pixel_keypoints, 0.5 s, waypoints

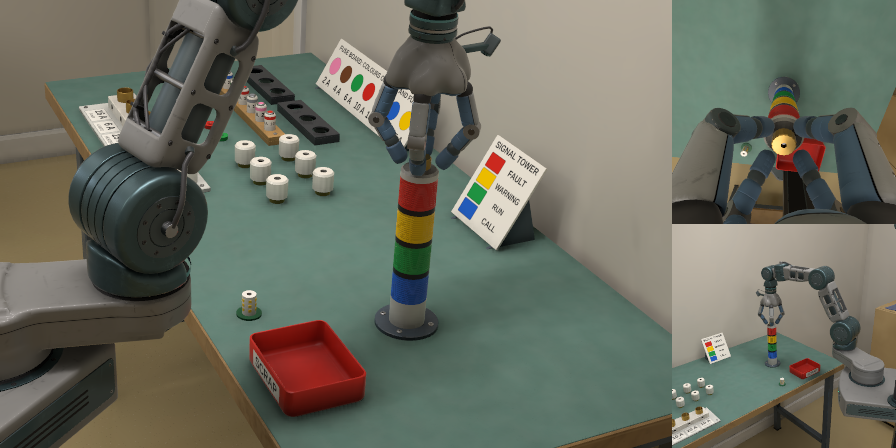R 111 -91 1453, -5 88 47, -22 45 -87, 37, tips 0 -28 157, 28 0 157, 0 28 158, -28 0 157. Base. Camera 852, 5 -88 -47

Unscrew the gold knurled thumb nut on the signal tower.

R592264500586385495582404506t500509500i493500500m500491500r507500500 B500500500
